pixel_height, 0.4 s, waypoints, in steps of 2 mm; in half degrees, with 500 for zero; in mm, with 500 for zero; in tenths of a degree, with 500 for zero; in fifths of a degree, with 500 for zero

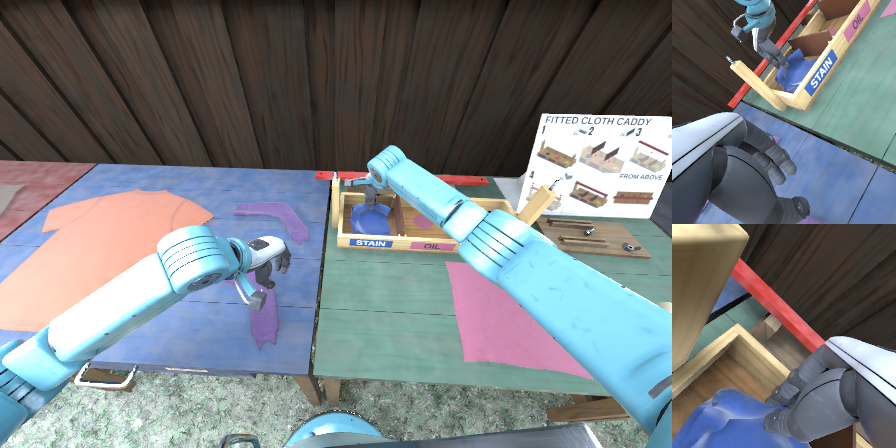R 106 512 550, 0 100 -6, 7 6 100, 0, tips 13 36 125, 22 49 125, 5 51 126. L -128 458 266, 0 100 0, -39 0 -92, 25, tips 15 -26 124, 21 -66 125, 4 -67 125. Base. Head -5 48. Camera 1369, 0 74 67, 100 0 0

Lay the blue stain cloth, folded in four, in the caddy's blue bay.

R369203427501500500500t503518494i498490496m500494497 L275274456500500500501t500501501m500500500 B500500500
